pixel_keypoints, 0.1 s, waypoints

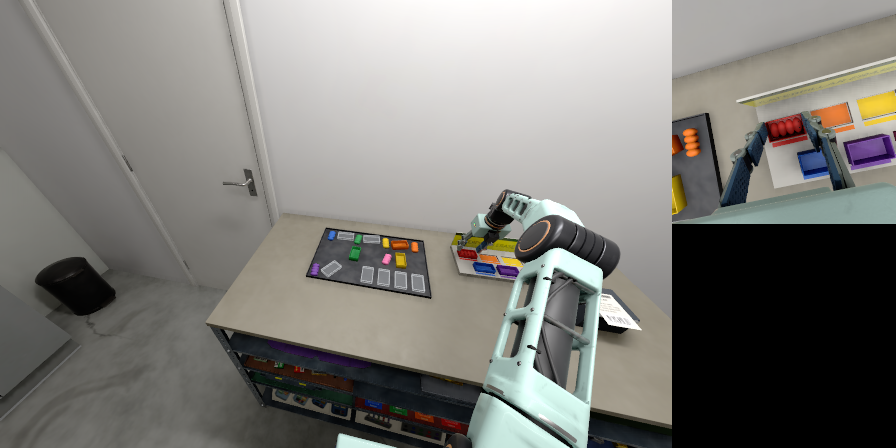R 533 92 890, 6 55 83, 98 12 -14, 61. Base. Camera 666, 0 -80 -60

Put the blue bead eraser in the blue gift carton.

R647507494621529495643533494 B500500500
